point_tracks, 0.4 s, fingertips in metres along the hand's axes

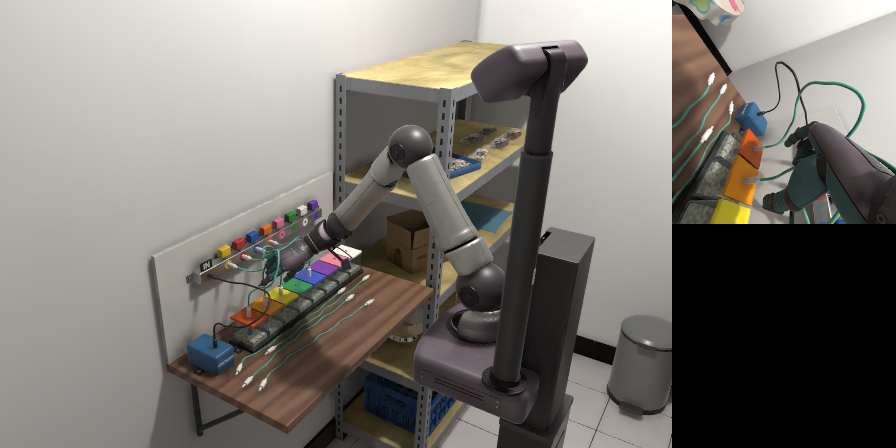R -166 156 1648, -55 63 55, -65 10 -76, 52, tips 15 1 125, 15 92 126, 6 44 74, -10 40 66, -21 39 59. Base. Camera 1854, 0 -91 -41
0: (296.5, 253.6, 1.582)
1: (283.4, 278.1, 1.675)
2: (264.2, 282.6, 1.621)
3 thumb: (0.015, 0.001, 0.125)
4 index: (0.015, 0.092, 0.126)
5 middle: (0.006, 0.044, 0.074)
6 ring: (-0.010, 0.040, 0.066)
7 little: (-0.021, 0.039, 0.059)
base: (0.000, 0.000, 0.000)

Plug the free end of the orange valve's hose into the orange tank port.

0: (291.4, 228.4, 1.542)
1: (286.9, 258.9, 1.634)
2: (265.2, 263.7, 1.587)
3 thumb: (0.016, 0.002, 0.125)
4 index: (0.015, 0.093, 0.125)
6 ring: (-0.011, 0.040, 0.066)
7 little: (-0.021, 0.039, 0.060)
